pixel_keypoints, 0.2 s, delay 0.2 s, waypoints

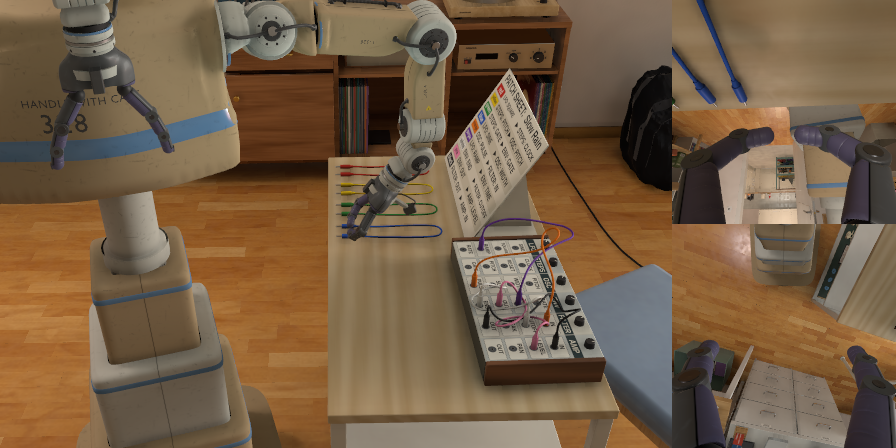R -305 -99 1023, 1 83 56, 96 -17 23, 126, tips 0 -74 146, 0 74 147. L 27 15 1634, -58 68 45, 1 56 -83, 18, tips 0 18 130, 0 -17 131. Base. Camera 1732, -2 -82 -57

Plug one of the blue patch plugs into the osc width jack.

R261269500223404500331380500 L544452500511515502511504498t500501500i500500500 B446514500
